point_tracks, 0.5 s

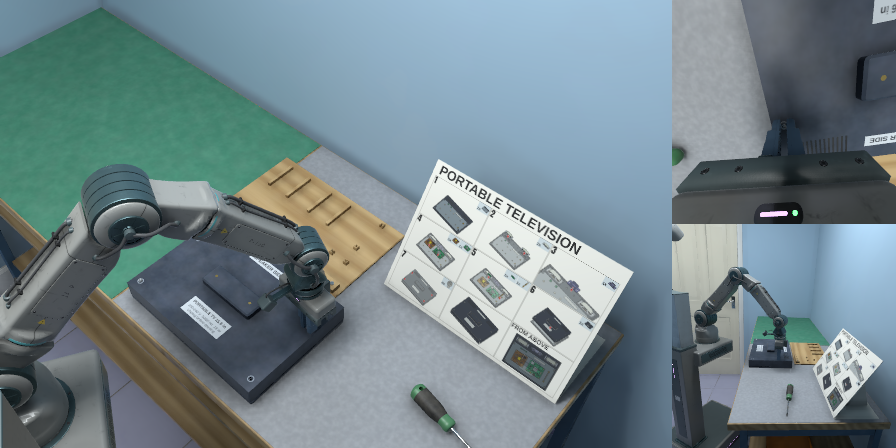R -53 195 1457, 1 66 75, -67 -55 49, 8. Base. Camera 1286, -1 -66 -75
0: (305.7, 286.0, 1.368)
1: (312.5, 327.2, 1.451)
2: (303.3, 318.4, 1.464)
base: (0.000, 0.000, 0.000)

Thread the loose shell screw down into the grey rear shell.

0: (305.8, 284.1, 1.364)
1: (315.2, 327.9, 1.444)
2: (300.8, 314.4, 1.465)
